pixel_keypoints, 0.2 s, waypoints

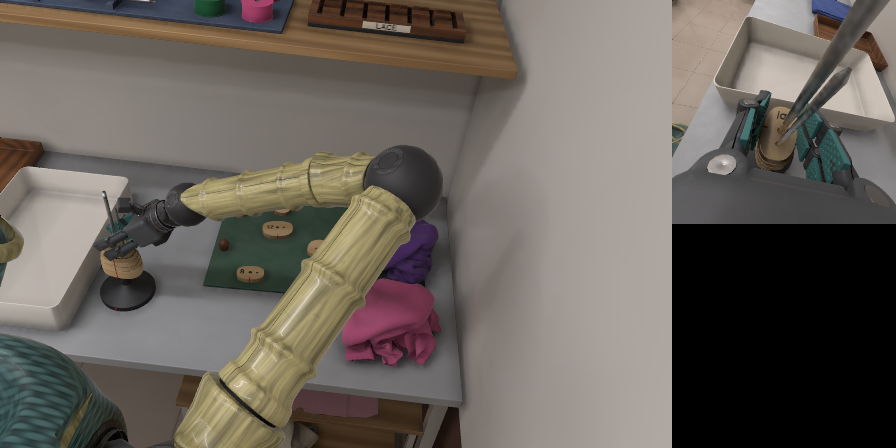R -480 35 1236, -82 32 47, 17 -65 74, 44. Base. Camera 1058, 8 -74 -67

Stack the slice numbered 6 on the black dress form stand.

R315497501270541498286507504 B500500500
